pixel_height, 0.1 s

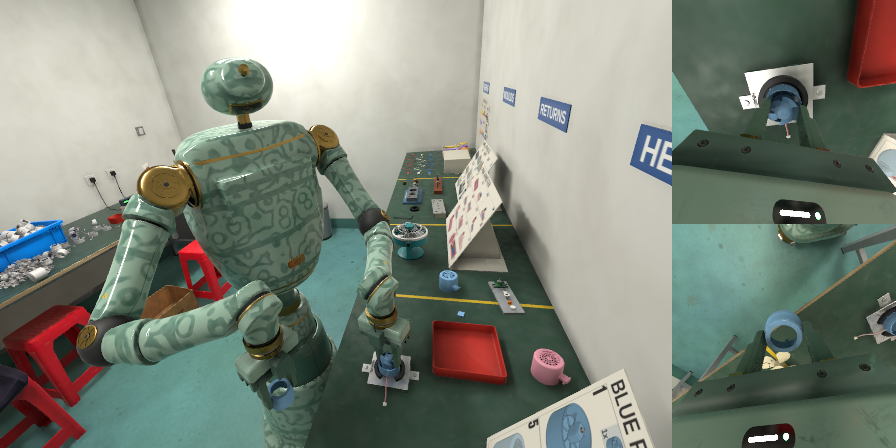R -182 531 404, -1 100 1, 66 0 75, 50. L 47 617 530, 5 100 -1, 80 -5 -60, 37. Base. Camera 669, -6 42 91, 99 13 0

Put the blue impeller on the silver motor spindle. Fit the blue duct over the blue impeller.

R279389138500500500499 L388357049500499500519 B500500500
